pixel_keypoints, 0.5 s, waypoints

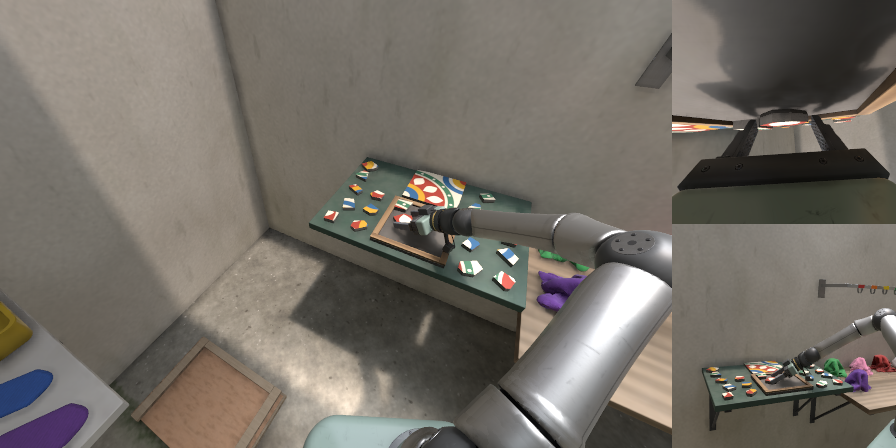R 234 -16 921, -53 -5 85, -77 45 -45, 78. Camera 665, 0 -72 -70

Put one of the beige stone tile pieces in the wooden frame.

R597478481576473482561493490
